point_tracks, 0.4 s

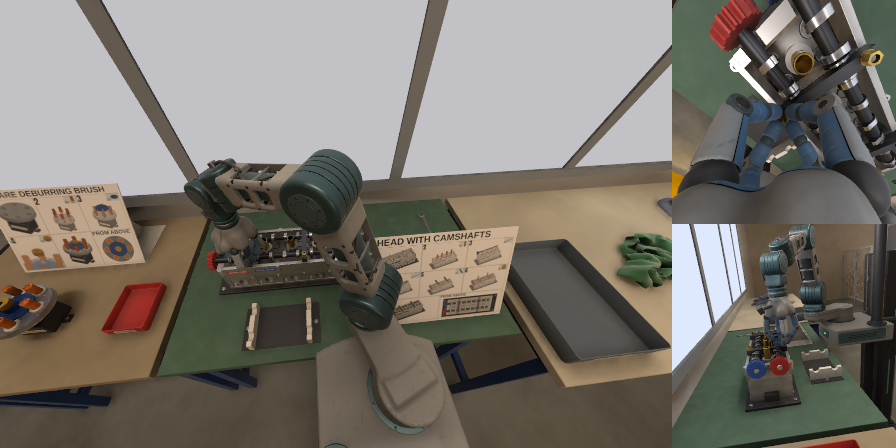R -267 99 670, 0 66 75, 98 -16 14, 14, tips 0 -17 154, 16 0 155, 0 16 155, -16 0 154. Base. Head -6 49. Camera 744, 0 -66 -75
0: (231.9, 230.4, 0.580)
1: (239.8, 257.0, 0.668)
2: (251.4, 255.0, 0.672)
3: (0.000, -0.017, 0.154)
4: (0.016, 0.000, 0.155)
5: (0.000, 0.016, 0.155)
6: (-0.016, 0.000, 0.154)
base: (0.000, 0.000, 0.000)
head: (-0.101, 0.850)

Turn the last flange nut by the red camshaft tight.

0: (231.7, 230.4, 0.580)
1: (239.0, 257.1, 0.667)
2: (251.9, 254.9, 0.673)
3: (0.000, -0.019, 0.154)
4: (0.019, 0.000, 0.154)
5: (0.000, 0.017, 0.155)
6: (-0.018, 0.000, 0.154)
head: (-0.104, 0.850)
